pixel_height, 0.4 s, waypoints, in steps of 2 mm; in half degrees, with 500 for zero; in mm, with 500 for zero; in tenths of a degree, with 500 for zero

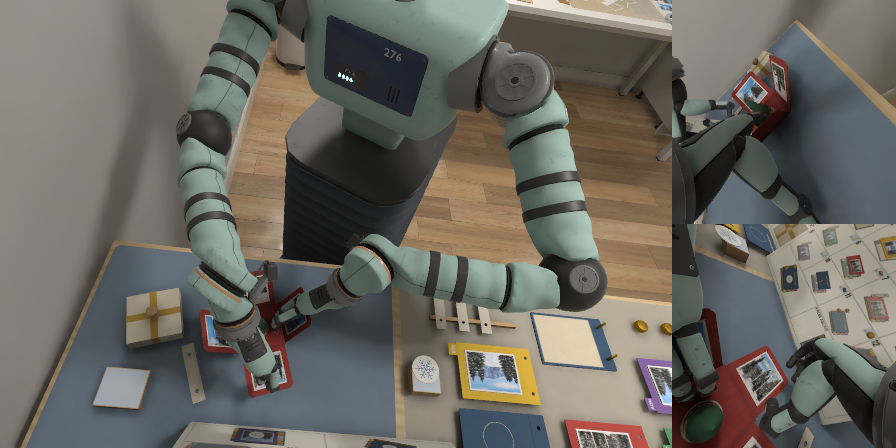R -39 693 212, -8 99 11, 54 14 -83, 32, tips 13 8 92, 13 68 93, 5 36 62. L 50 724 316, 9 100 3, 95 -9 30, 81, tips 13 31 89, 17 -110 90, 4 -111 90. Base. Camera 1528, 10 80 59, 99 -13 0

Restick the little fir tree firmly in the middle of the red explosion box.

R253338433500500500501t500501500i500502500m500500500 L312315402501500499500t501499501m498503502 B500500500
